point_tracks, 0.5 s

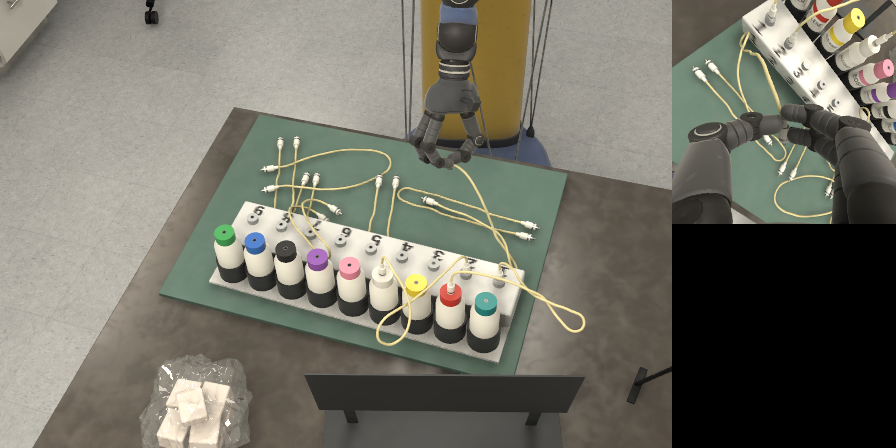R 221 -118 1857, -3 94 35, -92 11 -38, 0, tips 0 -12 158, 15 5 161, -15 15 160. Base. Camera 1548, -8 -64 -77
0: (450.4, 105.0, 1.815)
1: (450.1, 163.6, 1.861)
2: (441.4, 164.4, 1.854)
3: (0.000, -0.012, 0.158)
4: (0.015, 0.005, 0.161)
5: (-0.015, 0.015, 0.160)
base: (0.000, 0.000, 0.000)

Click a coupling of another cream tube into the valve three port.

0: (449.9, 127.2, 1.835)
1: (448.9, 188.3, 1.833)
2: (439.0, 187.2, 1.831)
3: (0.000, 0.000, 0.150)
4: (0.015, -0.007, 0.153)
5: (-0.015, 0.003, 0.154)
